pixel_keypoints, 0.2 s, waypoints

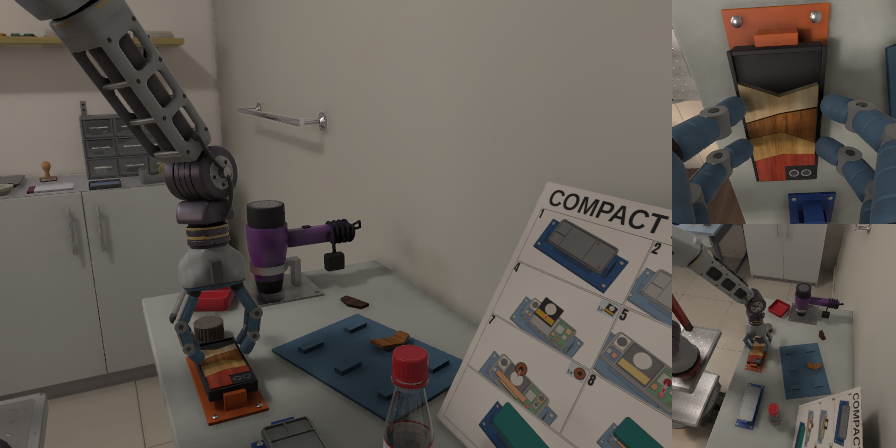R -170 177 794, 8 99 14, 93 -12 36, 53, tips 18 -34 146, 18 35 147, -18 33 147, -18 -33 147. Base. Camera 436, -1 -96 -27

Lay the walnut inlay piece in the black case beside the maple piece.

R377548500362675501409661499t500502500i500497500m500497499r500503500 B500500500
